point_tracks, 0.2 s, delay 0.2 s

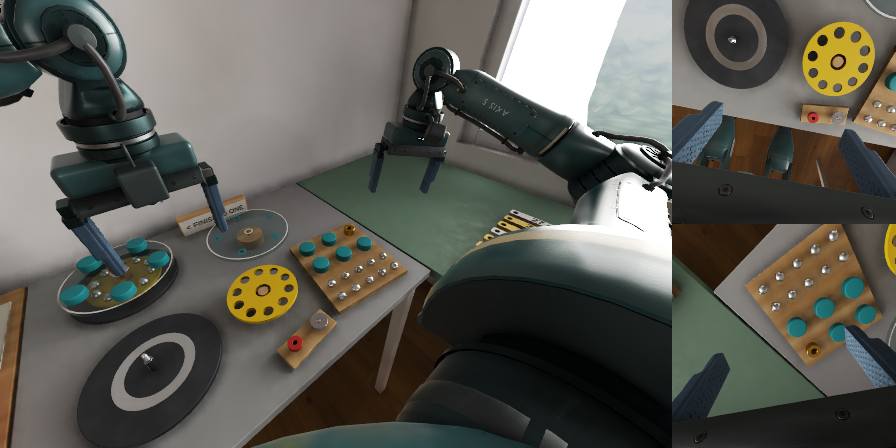R 133 -80 528, -14 80 58, -97 2 -26, 110. L -208 21 321, 0 79 61, 76 -40 52, 110. Base. Head -41 38. Camera 490, 0 -79 -61
0: (417.3, 126.1, 0.458)
1: (425.9, 185.5, 0.544)
2: (369.8, 184.4, 0.511)
10: (123.3, 147.7, 0.247)
11: (222.4, 219.5, 0.354)
12: (109.5, 264.2, 0.287)
base: (0.000, 0.000, 0.000)
head: (-0.709, 0.658)

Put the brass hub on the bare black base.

0: (378.2, 142.3, 0.520)
1: (397.6, 193.4, 0.597)
2: (343.0, 192.4, 0.588)
10: (123.2, 147.9, 0.247)
11: (222.3, 219.7, 0.354)
12: (109.4, 264.5, 0.287)
